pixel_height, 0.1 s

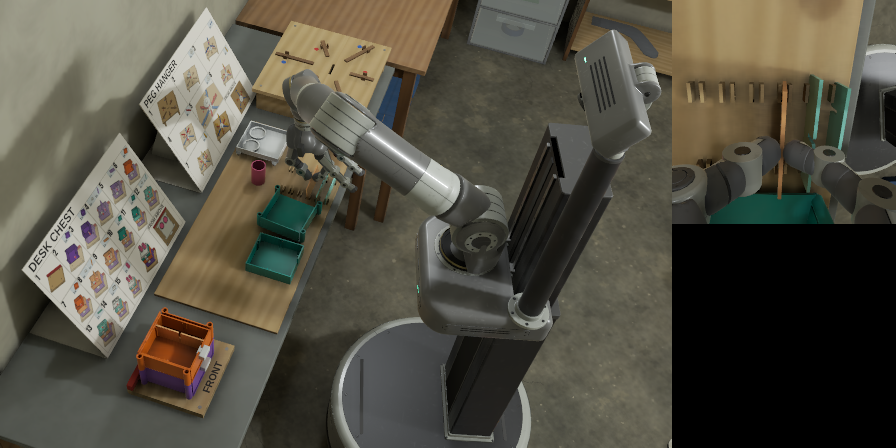R 83 1549 1437, 15 99 -5, 94 -16 -29, 1, tips 0 -15 174, 30 123 159, 0 9 175, -30 120 161. Base. Camera 1608, 7 77 63, 100 -9 0

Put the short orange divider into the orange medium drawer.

R311175052500500500512t500496502i500503497m500507503r500503497 B500500500
